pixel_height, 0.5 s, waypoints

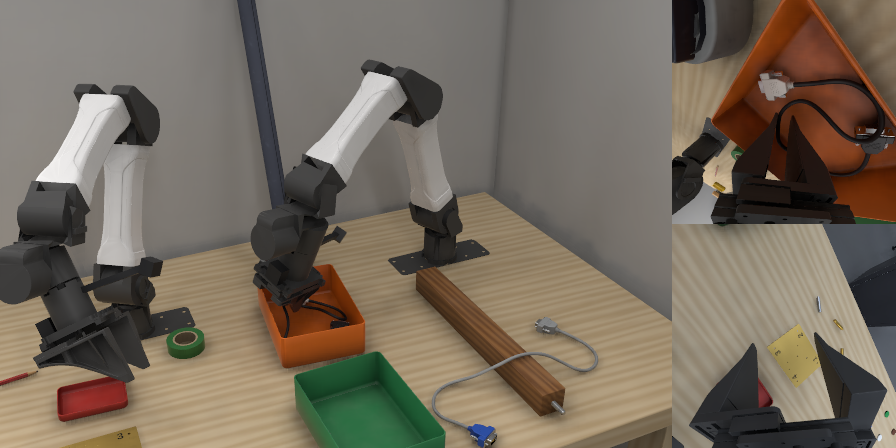R -291 648 839, 41 82 -39, 0 -42 -91, 75. L -90 730 1115, -35 93 9, 70 32 -64, 17. Camera 759, -1 46 89, 100 2 0

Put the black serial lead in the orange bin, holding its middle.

R134366111 L296294044501499500523
